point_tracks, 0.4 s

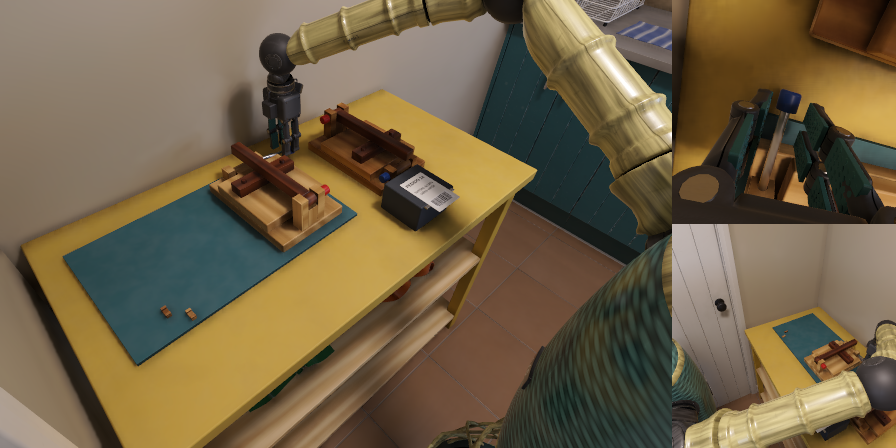R -134 -210 1064, -4 71 71, 71 51 -48, 34. Base. Camera 670, 4 -70 -71
0: (280.9, 99.8, 0.979)
1: (276.8, 138.0, 1.077)
2: (290.4, 146.7, 1.051)
base: (0.000, 0.000, 0.000)

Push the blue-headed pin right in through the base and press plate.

0: (281.1, 98.3, 0.977)
1: (276.3, 136.3, 1.075)
2: (291.4, 145.9, 1.047)
